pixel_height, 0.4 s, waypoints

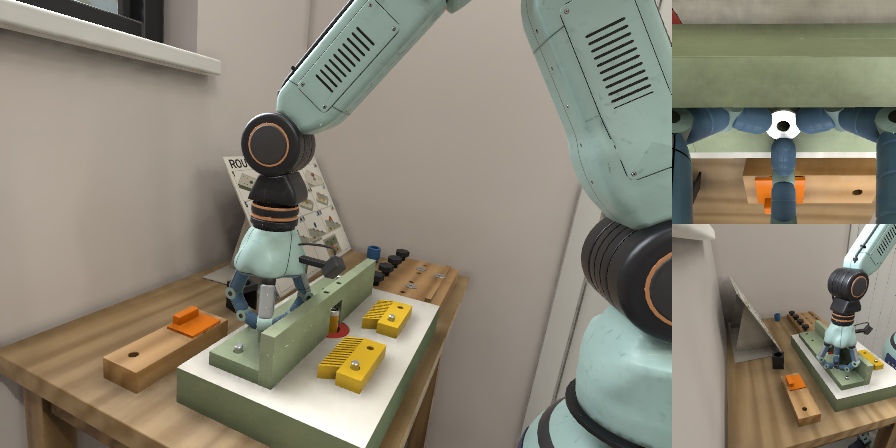R -67 277 496, 0 100 0, -82 0 -57, 19, tips 0 -18 132, 16 9 132, -14 8 132. Base. Camera 312, 2 23 97, 99 -10 0

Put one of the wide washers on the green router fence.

R265330035500500500514t500491501i505503500m492505500
